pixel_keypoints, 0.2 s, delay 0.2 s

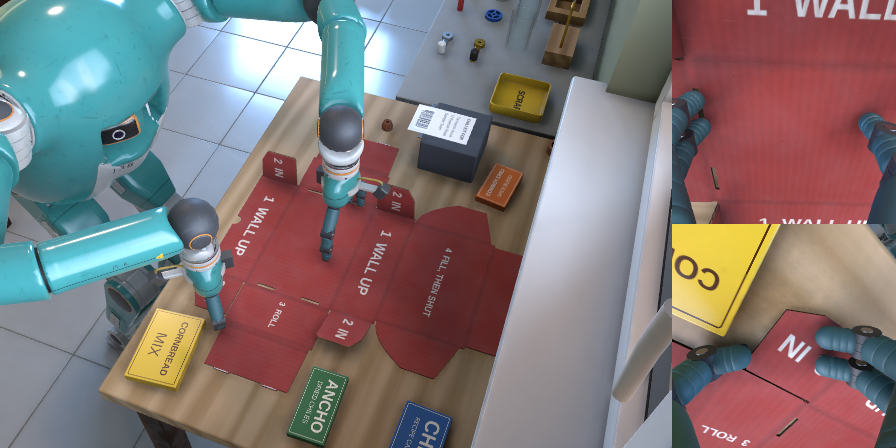R -207 129 1177, -3 55 83, -34 -79 51, 44, tips 0 -32 129, 12 29 131, -12 30 131. L 9 1 1261, 1 63 78, -38 72 -58, 119, tips 0 68 145, 12 -68 147, -12 -67 146. Base. Camera 1000, 0 -63 -78

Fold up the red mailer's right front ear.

R360579486382634502371587492t500501499i500501500m500500500 L505440513492544516517471508t500486502i500511503m500511503 B500500500
